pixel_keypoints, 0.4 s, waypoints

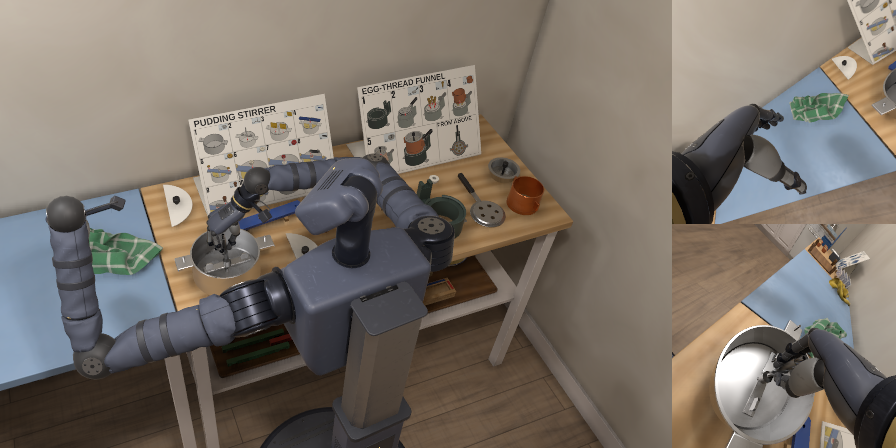R -300 63 1874, -6 70 71, -91 26 -33, 3, tips 15 35 124, 24 54 126, 7 53 124, -10 43 56, -22 42 51. L -571 42 1560, -6 69 72, 45 66 -60, 96, tips 15 12 123, 21 -106 124, 4 -106 125, -13 -107 122, -28 -104 102. Base. Camera 1520, 6 -69 -72

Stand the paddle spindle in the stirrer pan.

R385488499391534498386535500t501510497i498493498m500497498r500500500l500500500 L236470500 B500500500
